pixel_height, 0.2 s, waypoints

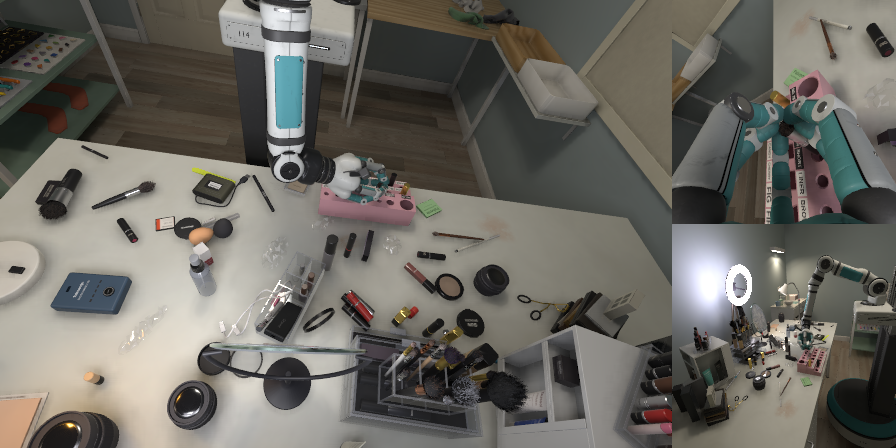R 192 537 532, 92 35 19, -36 93 4, 16, tips 0 -13 144, 11 -4 142, 13 10 144, -15 13 145, -12 -5 143. Base. Camera 661, 12 80 59, 99 -14 0

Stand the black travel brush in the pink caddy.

R380185119500500500486t500497501i503500501m495502499r505500499l498500501
